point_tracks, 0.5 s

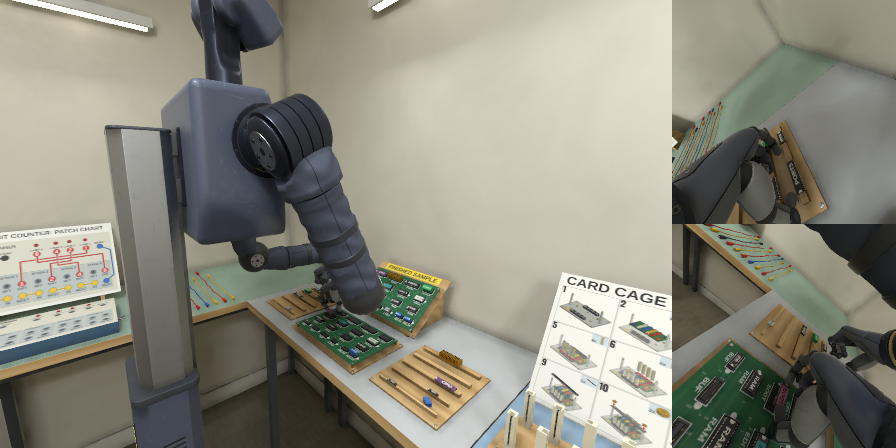R -19 300 1027, 0 98 18, -63 -14 76, 19, tips 18 23 107, 17 69 108, 7 45 63, -10 43 57, -22 42 52. L -29 261 1195, 0 98 18, 62 14 -77, 36, tips 15 -11 112, 15 -82 113, 6 -44 74, -10 -41 66, -22 -39 60. Base. Camera 506, 0 -98 -18
0: (329.3, 277.4, 1.006)
1: (333.0, 312.9, 1.013)
2: (326.0, 308.8, 1.042)
3: (0.018, 0.023, 0.107)
4: (0.017, 0.069, 0.108)
5: (0.007, 0.045, 0.063)
6: (-0.010, 0.043, 0.057)
7: (-0.022, 0.042, 0.052)
10: (327.5, 259.8, 1.173)
11: (332.1, 291.1, 1.173)
12: (323.5, 286.7, 1.217)
13: (0.015, -0.011, 0.112)
14: (0.015, -0.082, 0.113)
15: (0.006, -0.044, 0.074)
16: (-0.010, -0.041, 0.066)
17: (-0.022, -0.039, 0.060)
base: (0.000, 0.000, 0.000)

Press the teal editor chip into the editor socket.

0: (329.2, 279.7, 1.007)
1: (331.4, 314.3, 1.020)
2: (327.2, 311.8, 1.038)
3: (0.018, 0.025, 0.106)
4: (0.018, 0.065, 0.107)
5: (0.007, 0.044, 0.066)
6: (-0.010, 0.042, 0.058)
7: (-0.021, 0.041, 0.053)
10: (327.5, 260.0, 1.174)
11: (332.0, 291.3, 1.174)
12: (323.5, 286.9, 1.217)
13: (0.015, -0.012, 0.112)
16: (-0.010, -0.041, 0.065)
17: (-0.021, -0.039, 0.059)
